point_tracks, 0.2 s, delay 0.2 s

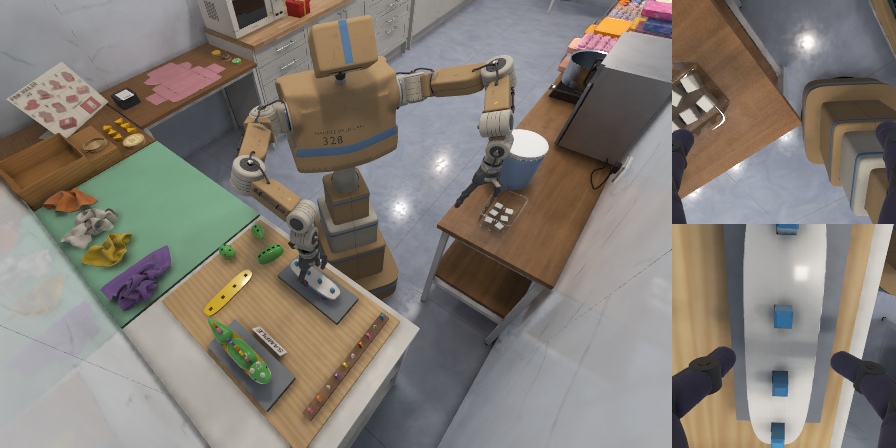R -75 177 1132, 8 62 78, 64 -63 43, 68, tips 0 -43 146, 0 42 147. L 495 -87 1136, 6 61 79, -96 26 -13, 126, tips 0 75 146, 0 -74 147. Base. Camera 1915, -7 -61 -79
0: (308.7, 255.3, 1.038)
1: (304.9, 282.8, 1.113)
2: (321.8, 265.1, 1.151)
3: (0.000, -0.043, 0.146)
4: (0.000, 0.042, 0.147)
10: (486.6, 173.0, 1.042)
11: (457.2, 203.4, 1.127)
12: (494.8, 192.8, 1.146)
13: (0.000, 0.075, 0.146)
14: (0.000, -0.074, 0.147)
base: (0.000, 0.000, 0.000)

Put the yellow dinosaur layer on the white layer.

0: (292.3, 251.2, 1.019)
1: (288.2, 278.1, 1.098)
2: (308.4, 262.9, 1.129)
3: (0.000, -0.042, 0.146)
10: (486.7, 173.0, 1.042)
11: (457.3, 203.3, 1.127)
12: (494.8, 192.8, 1.146)
